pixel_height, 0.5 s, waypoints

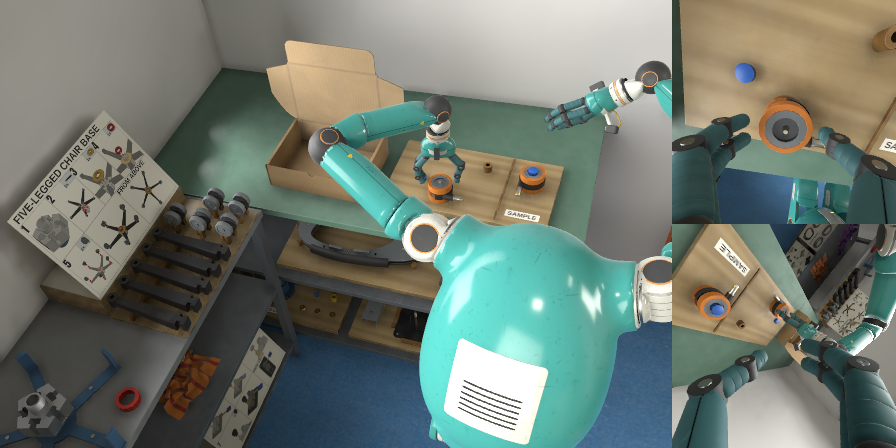R 396 1138 1294, -78 61 17, -60 -64 -48, 36, tips 0 -27 146, 12 26 146, -12 26 147. L 116 1343 1354, 1 100 0, 98 -1 -21, 75, tips 0 47 146, 12 -45 147, -12 -45 147. Base. Camera 1431, -9 74 67, 99 12 0

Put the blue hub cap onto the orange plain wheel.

R556123293500500500501t500500500i500500500m500500500 L423158100500500500501t500501500i500499500m500499500 B500500500
